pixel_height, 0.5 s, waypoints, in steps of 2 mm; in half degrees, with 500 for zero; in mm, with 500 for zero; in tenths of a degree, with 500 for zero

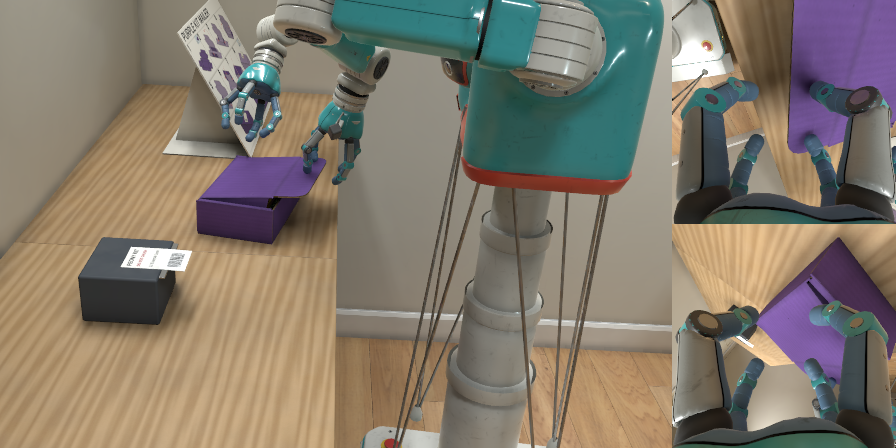R -145 503 1396, -25 72 -64, 95 5 -31, 62, tips 0 -37 123, 38 0 123, 0 38 123, -37 0 123. L 12 539 1306, -26 96 6, -80 -18 -57, 63, tips 0 38 123, 38 0 123, 0 -38 123, -38 0 123. Base. Camera 1433, 3 45 89, 100 -6 0

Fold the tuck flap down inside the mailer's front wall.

R232130463477547452501t500500500i500500500m500500500r500500500 L325176438500500498499t500499500i500500500m500500500r501500500 B500500500
